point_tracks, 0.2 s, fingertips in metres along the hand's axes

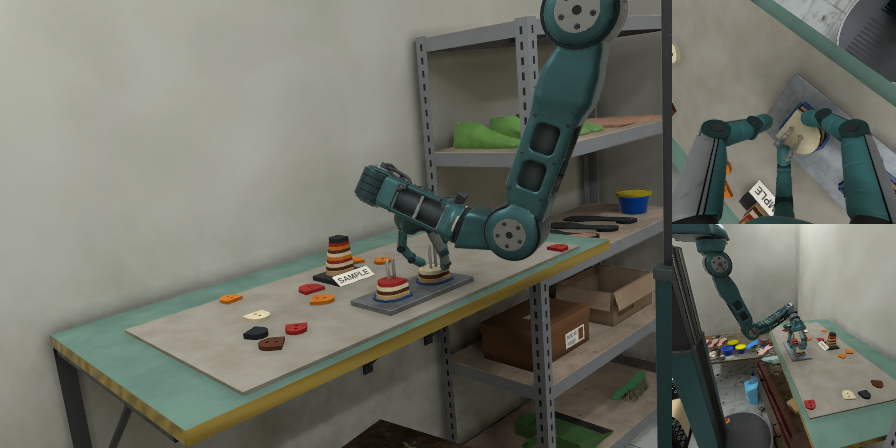R 206 67 1318, 40 78 49, -58 62 -52, 43, tips 0 -24 151, 28 16 153, -29 17 153. Base. Camera 409, -11 -97 -20
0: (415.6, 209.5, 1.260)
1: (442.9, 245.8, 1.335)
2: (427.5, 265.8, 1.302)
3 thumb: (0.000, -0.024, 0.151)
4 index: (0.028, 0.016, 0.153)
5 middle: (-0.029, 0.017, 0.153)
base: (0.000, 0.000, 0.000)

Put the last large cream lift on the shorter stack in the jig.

0: (415.6, 209.3, 1.260)
1: (442.5, 246.0, 1.334)
2: (427.8, 265.1, 1.303)
3 thumb: (0.000, -0.031, 0.151)
4 index: (0.027, 0.015, 0.151)
5 middle: (-0.027, 0.015, 0.151)
base: (0.000, 0.000, -0.001)
